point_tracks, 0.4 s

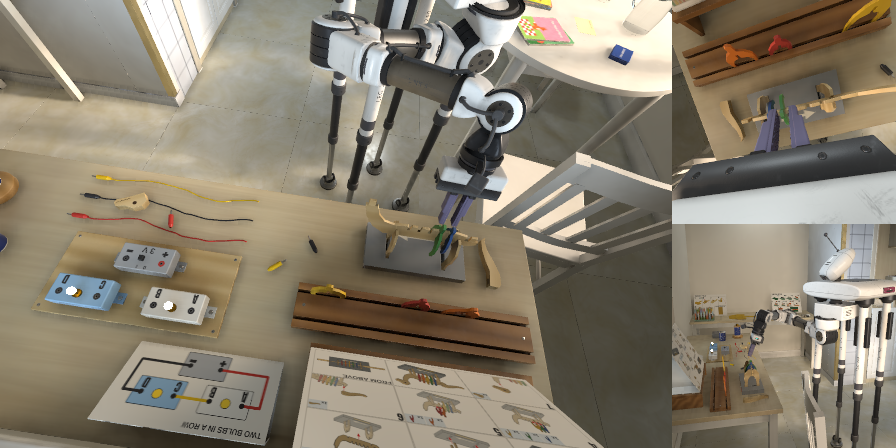R 228 -12 614, -14 74 66, -98 -20 2, 15. Base. Camera 1432, 8 -47 -88
0: (474.1, 165.7, 0.535)
1: (456.6, 218.7, 0.614)
2: (439.6, 215.3, 0.614)
base: (0.000, 0.000, 0.000)

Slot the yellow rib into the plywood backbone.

0: (463.7, 172.7, 0.510)
1: (442.6, 229.2, 0.586)
2: (418.8, 217.7, 0.593)
